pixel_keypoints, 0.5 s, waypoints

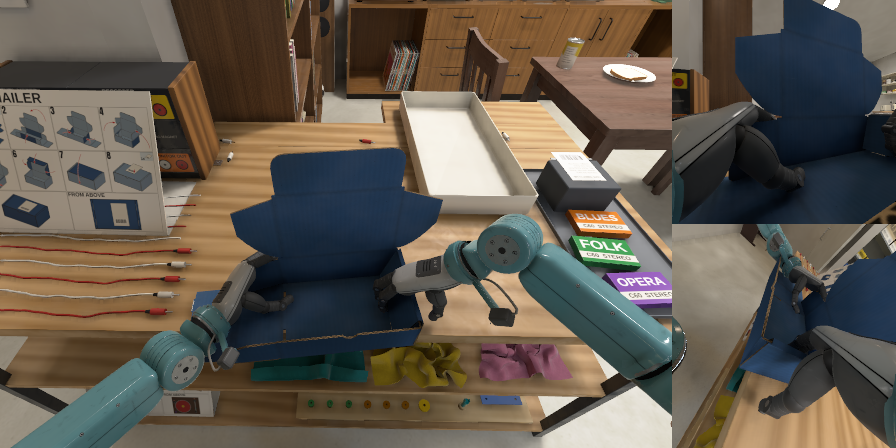R 129 152 590, 2 69 72, -97 -18 19, 71, tips 15 4 124, 21 90 125, 4 91 125. L -93 106 625, 76 5 64, 9 98 -19, 57, tips 16 -13 122, 21 -86 126, 4 -85 126. Base. Head 0 46. Camera 554, 0 -70 -72

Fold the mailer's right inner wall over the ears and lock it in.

R582550531594609542548610512t500500500i500500500m500498500 L390591510452617509450556510t493502500i500505500m500500500 B500500500 E500500
